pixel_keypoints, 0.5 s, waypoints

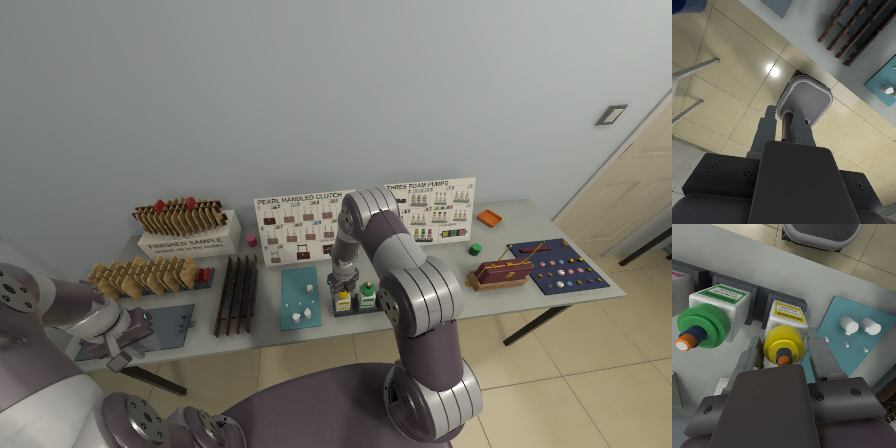R 23 239 858, 0 69 72, -82 42 -40, 56. L -439 288 572, 0 69 72, 85 -38 36, 22. Base. Camera 913, 0 -69 -73

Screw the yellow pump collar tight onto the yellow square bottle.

R506572499507586511504615487 L278654499322675499302690499 B500500500
